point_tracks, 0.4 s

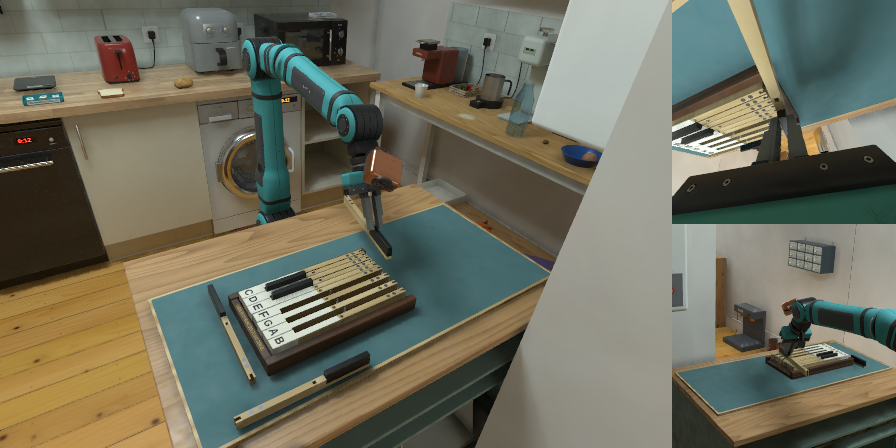R 87 0 926, 16 98 9, 93 -18 31, 10. Camera 1520, 4 -83 -55
0: (365.6, 169.8, 0.915)
1: (367.5, 224.0, 0.921)
2: (379.7, 221.6, 0.931)

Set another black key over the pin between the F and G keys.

0: (358.7, 189.2, 0.840)
1: (340.6, 244.9, 0.851)
2: (349.8, 247.4, 0.845)
